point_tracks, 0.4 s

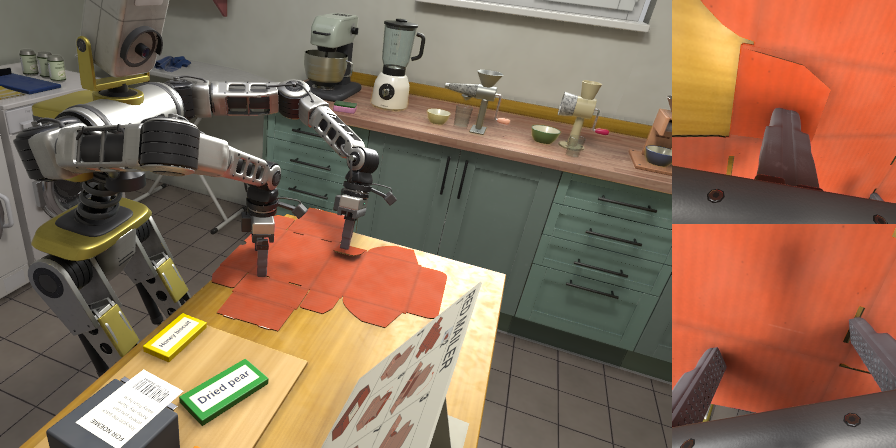R -174 79 1172, -10 88 47, 19 48 -86, 100. L 23 49 1249, -20 97 15, -25 10 -96, 0. Base. Camera 648, 10 -88 -47
0: (261.1, 210.7, 1.116)
1: (258.1, 243.8, 1.224)
2: (261.2, 271.6, 1.121)
10: (354.4, 195.4, 1.232)
11: (343.4, 243.6, 1.240)
12: (345.3, 242.5, 1.259)
base: (0.000, 0.000, 0.000)

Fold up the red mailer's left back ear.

0: (261.0, 216.1, 1.122)
1: (257.8, 248.3, 1.229)
2: (261.1, 276.7, 1.127)
10: (354.3, 195.8, 1.227)
11: (343.6, 244.1, 1.238)
12: (345.5, 242.8, 1.258)
